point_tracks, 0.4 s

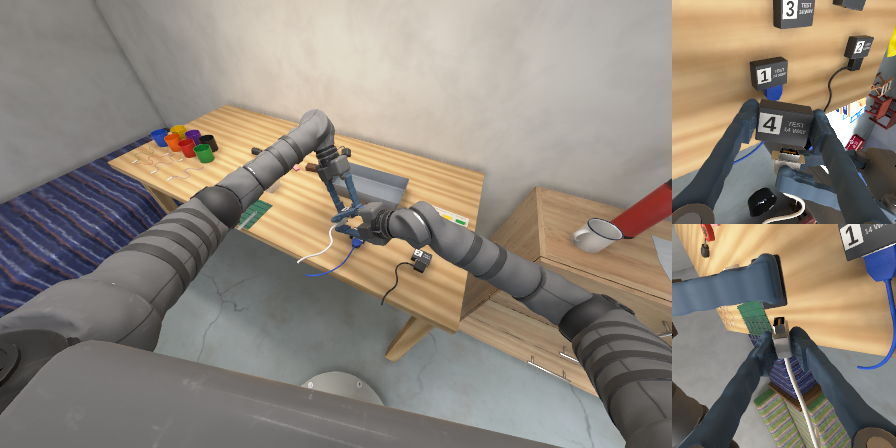R 10 -3 651, -64 -2 76, 37 87 34, 14. L 41 -44 699, 37 86 35, 66 3 -75, 54. Camera 1423, 0 -65 -76
0: (369.9, 222.8, 0.559)
1: (336.2, 216.9, 0.645)
2: (340.4, 226.9, 0.656)
10: (333.9, 172.8, 0.656)
11: (356.9, 208.6, 0.671)
12: (340.3, 209.1, 0.726)

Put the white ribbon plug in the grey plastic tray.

0: (396.2, 205.6, 0.564)
1: (364.9, 202.7, 0.664)
2: (366.1, 209.4, 0.668)
10: (325.1, 173.8, 0.678)
11: (342.2, 208.6, 0.724)
12: (327.6, 205.7, 0.763)
